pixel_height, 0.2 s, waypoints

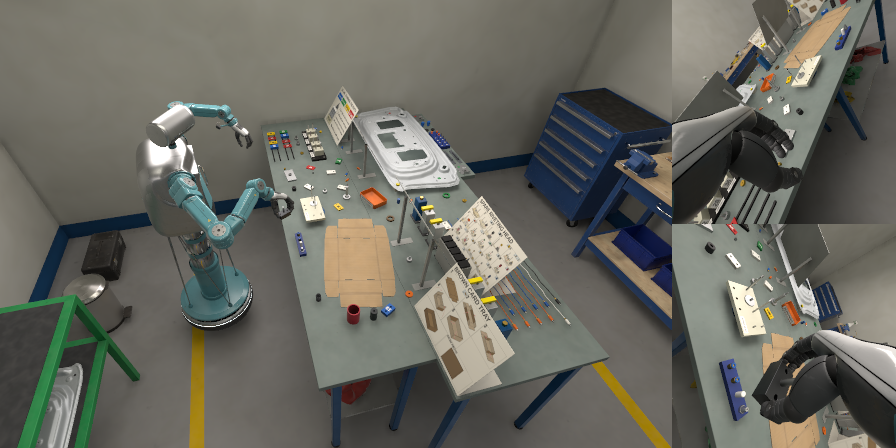R -256 1230 1379, 18 96 -21, 74 1 67, 52, tips 15 13 125, 24 81 125, 6 81 125. L -554 1219 1979, 0 100 0, -96 0 28, 26, tips 15 -26 124, 24 -68 125, 6 -67 125. Base. Camera 1466, 0 69 73, 100 0 0

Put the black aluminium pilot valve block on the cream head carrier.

R283212236500500500485t501523496i499489499m500490498 L244144247500500500501t500500500i500500500m500500500 B525557454
